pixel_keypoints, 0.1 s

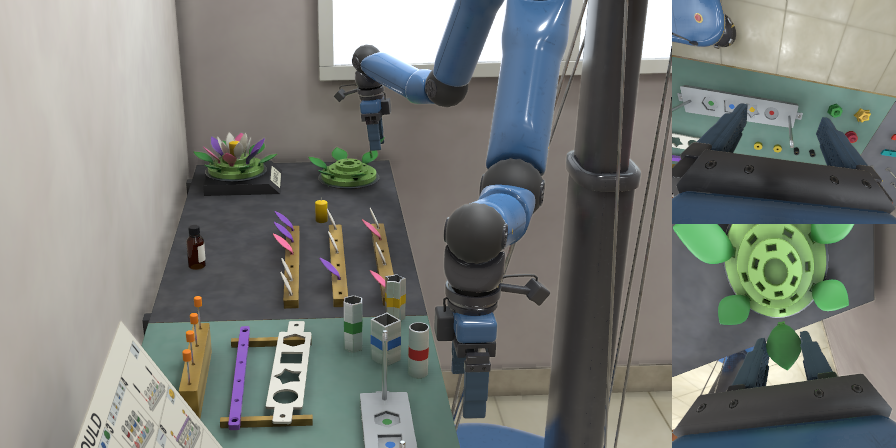R 108 -215 2469, 13 92 37, 20 -39 90, 43. L 176 216 1244, 1 92 40, 2 40 -92, 94. Base. Camera 1729, -1 -92 -40

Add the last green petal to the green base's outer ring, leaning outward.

R534327504538397506541387503 L634622500 B500500500
